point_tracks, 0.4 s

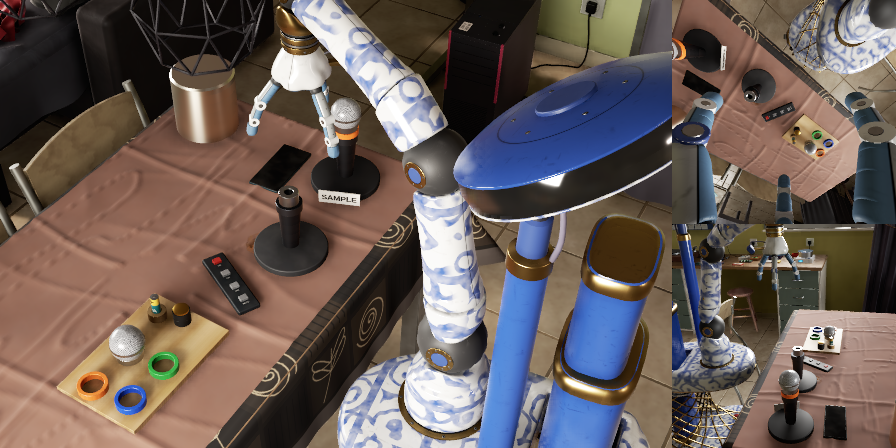R -53 -161 1603, 0 73 68, -40 63 -67, 142, tips 0 -82 147, 71 41 147, -71 41 147. Base. Camera 2109, 0 -73 -68
0: (300.2, 60.4, 1.521)
1: (322.4, 96.1, 1.657)
2: (280.4, 152.1, 1.548)
3: (0.000, -0.082, 0.147)
4: (0.071, 0.041, 0.147)
5: (-0.071, 0.041, 0.147)
base: (0.000, 0.000, 0.000)

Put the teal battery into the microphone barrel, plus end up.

0: (300.6, 60.6, 1.520)
1: (322.7, 96.2, 1.656)
2: (280.7, 152.3, 1.547)
base: (0.007, -0.001, 0.000)
